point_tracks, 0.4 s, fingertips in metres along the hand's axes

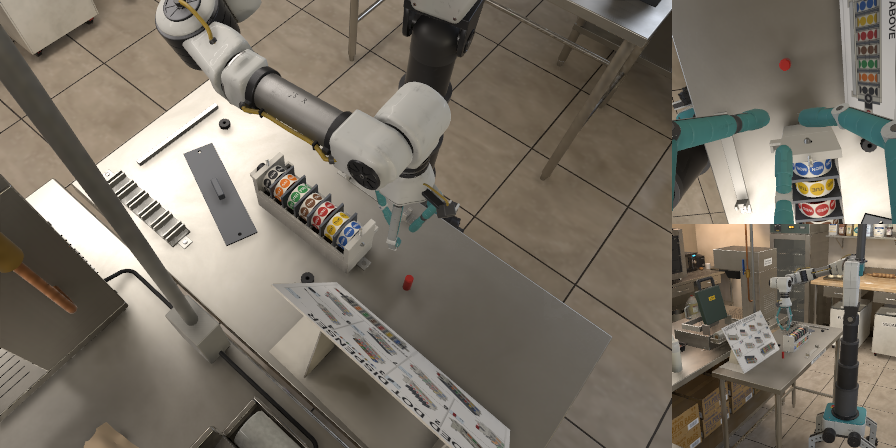R 113 9 910, 6 47 88, -98 18 -3, 29, tips 0 -21 200, 18 10 199, -18 10 200. Base. Camera 998, 1 -48 -88
0: (403.5, 192.2, 0.805)
1: (413.4, 225.9, 0.911)
2: (386.0, 230.9, 0.910)
3 thumb: (0.000, -0.021, 0.200)
4 index: (0.018, 0.010, 0.199)
5 middle: (-0.018, 0.010, 0.200)
base: (0.000, 0.000, 0.000)

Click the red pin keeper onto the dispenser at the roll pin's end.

0: (423.6, 235.0, 0.873)
1: (425.0, 261.2, 0.982)
2: (401.1, 268.8, 0.974)
5 middle: (-0.018, 0.011, 0.200)
